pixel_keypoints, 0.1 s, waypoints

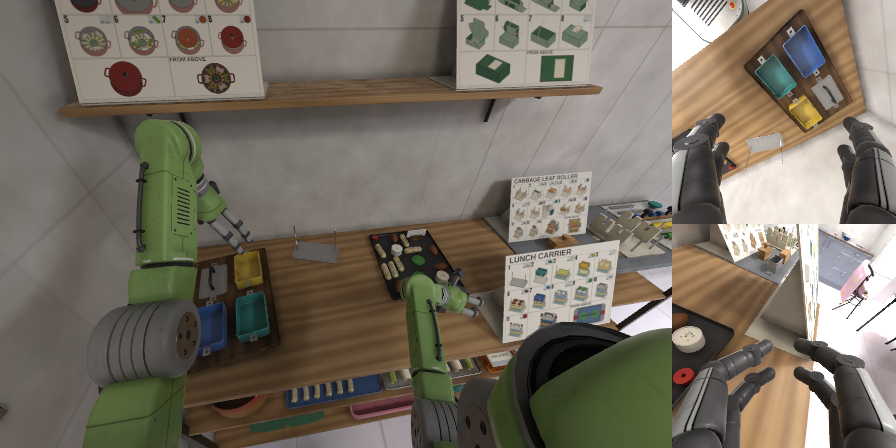R 423 242 788, 83 26 50, 42 31 -85, 22, tips 18 -19 146, 18 19 147, -18 19 147, -18 -19 146. L -291 26 620, -3 64 77, -92 -31 23, 126, tips 18 74 147, 18 -74 147, -18 -74 147, -18 74 147. Base. Camera 1686, 0 -76 -64

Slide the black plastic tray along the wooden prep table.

R602592526612599539625614535t500500500i500500500m500500499r500500501 L365463503361501502408529502 B500500500
